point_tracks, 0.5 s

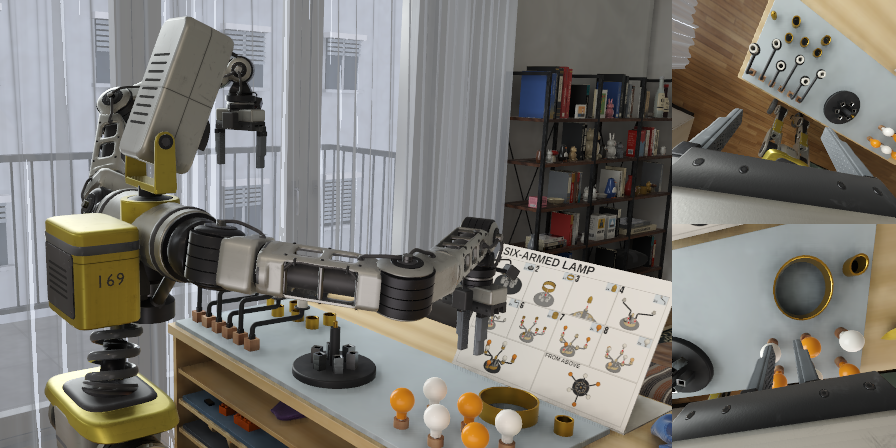R 249 225 1356, -3 98 18, 67 16 -73, 26. L -223 -147 1712, -3 98 19, 83 12 -54, 110. Base. Camera 613, 3 -98 -18
0: (474.1, 281.6, 1.335)
1: (459.8, 341.1, 1.373)
2: (479.9, 348.0, 1.340)
10: (239.4, 108.1, 1.690)
11: (260.9, 162.3, 1.677)
12: (218.6, 157.9, 1.748)
base: (0.000, 0.000, 0.000)

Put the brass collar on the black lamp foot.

0: (489.3, 314.5, 1.391)
1: (475.6, 370.8, 1.429)
2: (495.2, 378.0, 1.396)
10: (224.5, 125.8, 1.766)
11: (248.1, 177.3, 1.766)
12: (201.0, 173.5, 1.810)
